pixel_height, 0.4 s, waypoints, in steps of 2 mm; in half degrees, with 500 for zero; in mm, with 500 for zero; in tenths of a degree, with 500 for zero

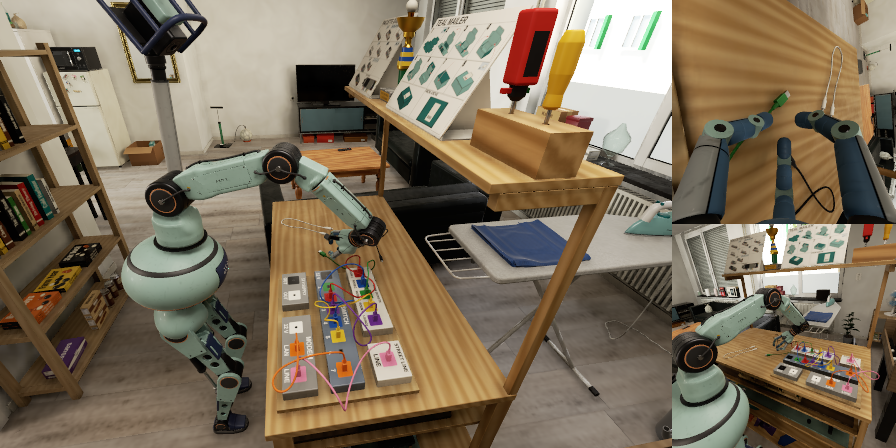R -3 687 1007, -48 65 58, 45 -39 80, 30, tips 0 -23 146, 20 11 147, -20 12 147. Base. Camera 1580, 0 50 87, 100 0 0

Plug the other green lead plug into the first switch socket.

R323250423499504501501t500499501i500500500m500500500 B500500500
